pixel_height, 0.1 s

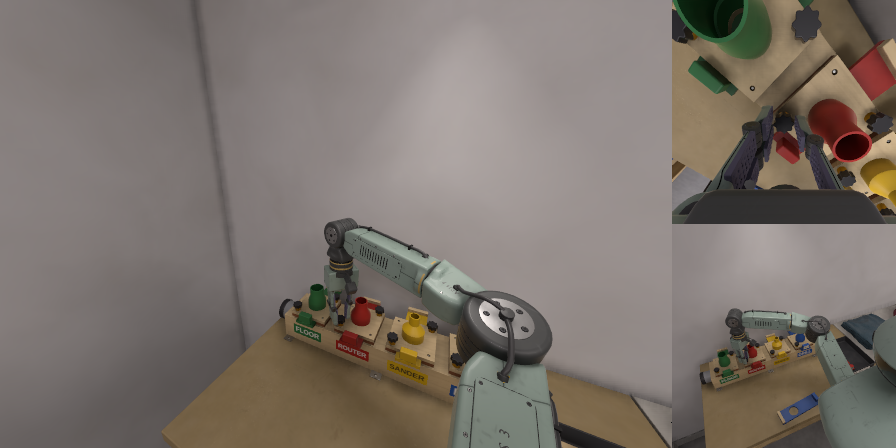R 13 434 541, -1 100 0, 95 1 32, 28. Base. Camera 569, 0 29 96, 100 0 0

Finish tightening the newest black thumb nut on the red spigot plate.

R340313134501513499489 B500500500
